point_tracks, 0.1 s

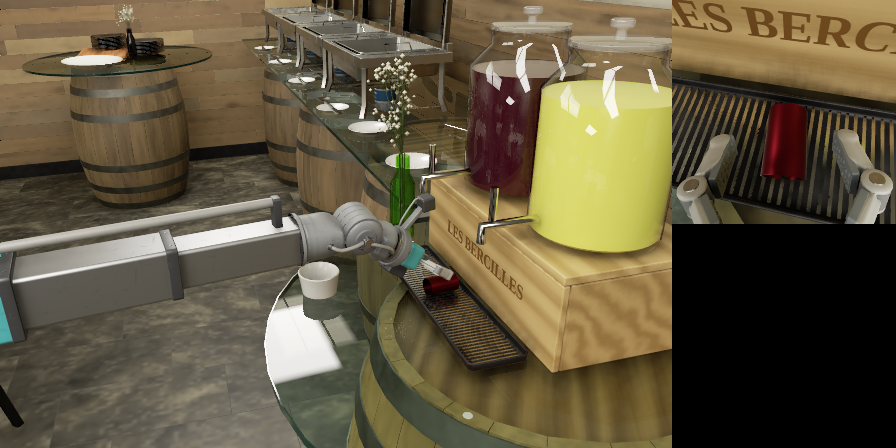R 178 76 1093, 74 35 57, 47 34 -82, 60. Camera 574, -3 -91 -40
0: (388.5, 243.2, 1.024)
1: (422.2, 257.1, 1.125)
2: (449.3, 275.0, 1.060)

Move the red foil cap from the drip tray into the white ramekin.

0: (387.7, 249.9, 1.030)
1: (421.3, 263.2, 1.131)
2: (448.3, 281.4, 1.066)
